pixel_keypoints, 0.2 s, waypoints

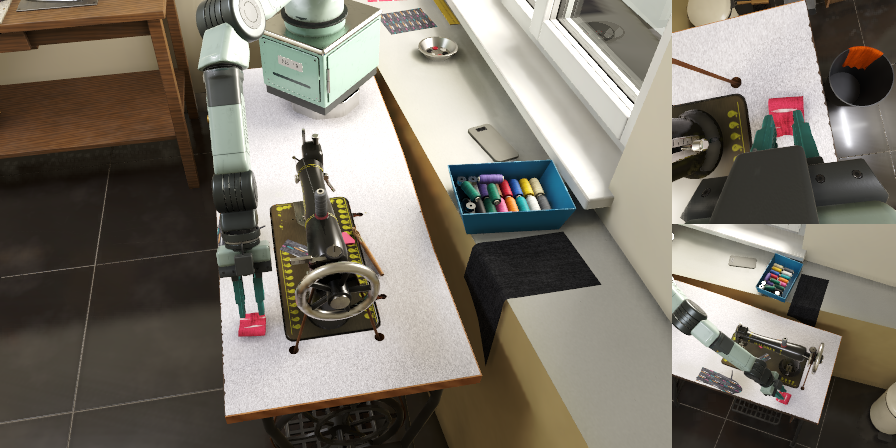R -158 158 1124, 10 97 22, -99 12 -10, 24. Camera 947, -1 -70 -71

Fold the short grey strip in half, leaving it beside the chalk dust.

R404502500424592501404597501
